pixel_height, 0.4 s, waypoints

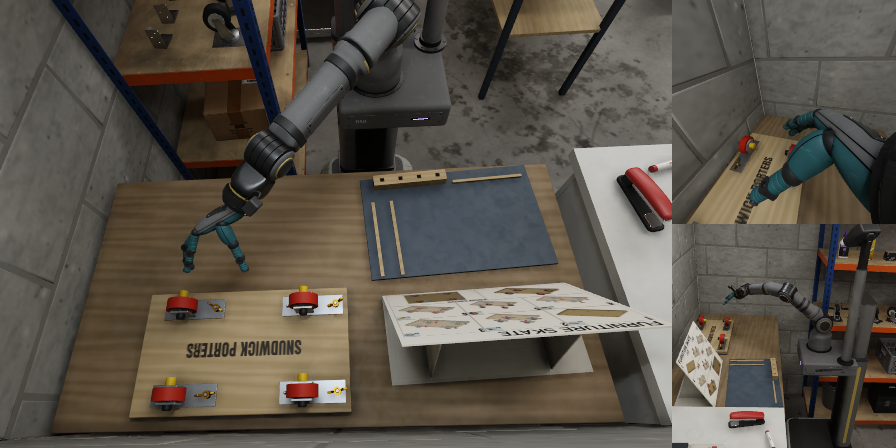R -242 622 229, -1 68 -73, -100 4 5, 81, tips 13 -11 103, 20 89 104, 5 89 105. Base. Camera 890, -5 90 44, 100 5 0

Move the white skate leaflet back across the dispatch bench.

R215265268500500500500t500500500i500499500m500500500 B527511500
